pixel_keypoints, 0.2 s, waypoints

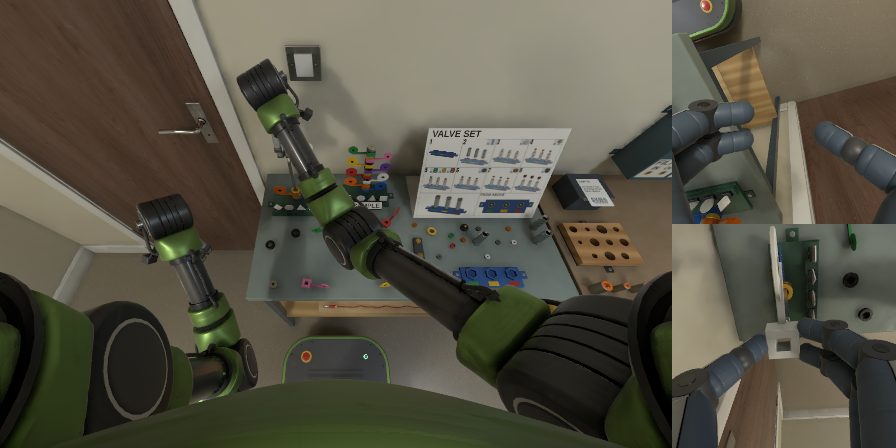R -141 -216 721, 1 50 87, 2 87 -50, 21, tips 0 -20 145, 12 18 146, -12 18 146. L -392 74 694, 0 50 87, -93 -32 19, 43, tips 0 31 129, 12 -29 130, -12 -29 131. Base. Head 0 60. Camera 1551, 0 -50 -87

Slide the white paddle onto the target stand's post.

R443344535451391525451400535t500513496i500490496m500486495 L332507500347532501367545499t500500500i500500499m500500500 B500500500
